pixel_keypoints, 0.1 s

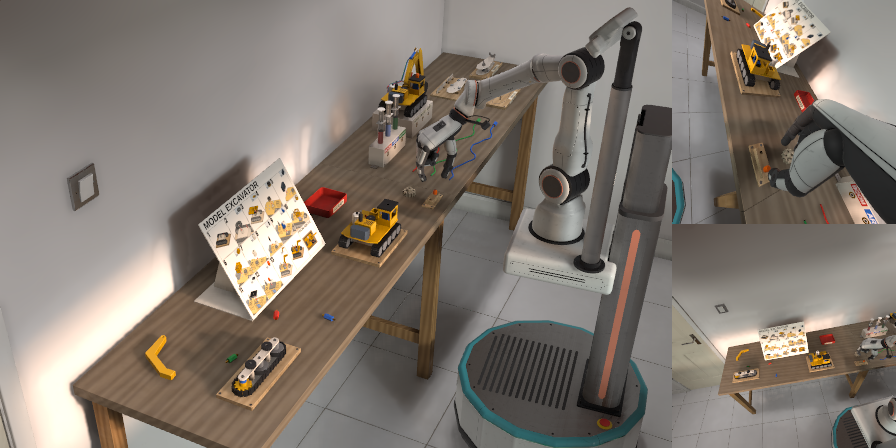R 320 -161 2821, -1 85 53, -95 16 -28, 31, tips 21 30 176, 21 103 178, 9 61 105, -14 57 93, -31 56 85. Base. Camera 1447, 0 -85 -53

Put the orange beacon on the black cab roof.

R602383511607429511591434509t500499500i500500500m500500500l501500499
